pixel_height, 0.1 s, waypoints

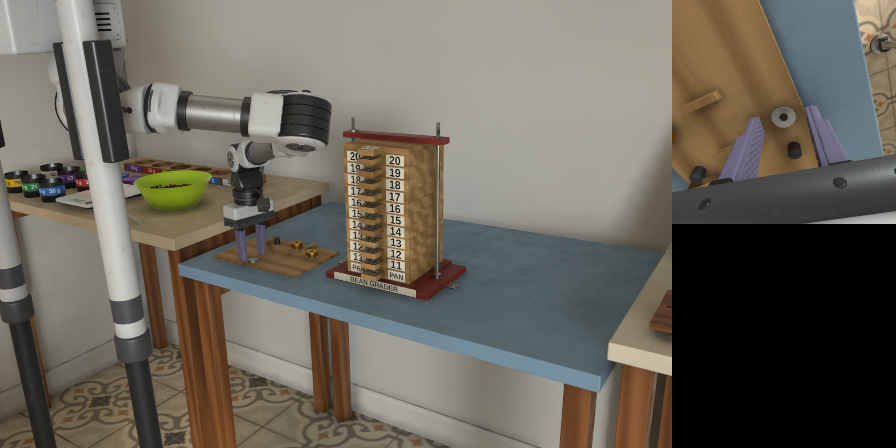R -215 506 1406, -1 100 -1, -71 -1 -70, 42. Base. Camera 535, -1 30 95, 100 4 0

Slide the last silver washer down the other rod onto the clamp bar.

R251253024500500500500 B500499500
